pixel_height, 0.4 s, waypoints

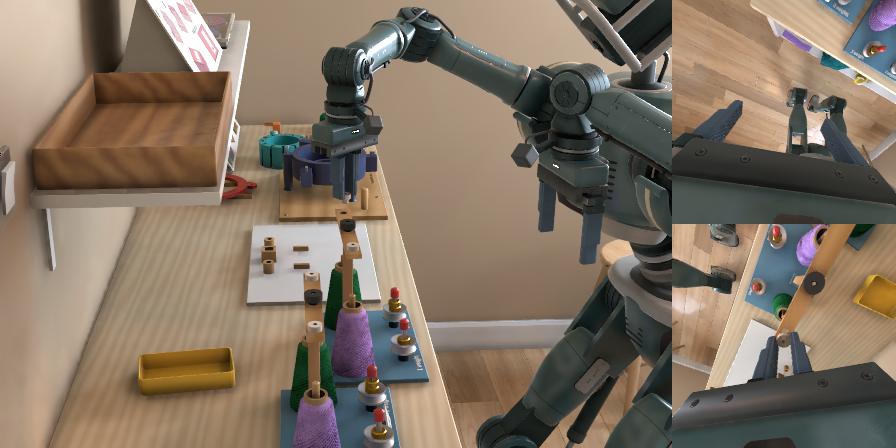R 13 570 1614, -1 100 0, -72 0 -70, 18. L 314 529 1295, 0 100 0, -27 0 96, 110. Base. Camera 830, 0 36 93, 100 0 0

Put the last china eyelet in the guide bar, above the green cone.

R344194252500500500492 L565237301 B500500500
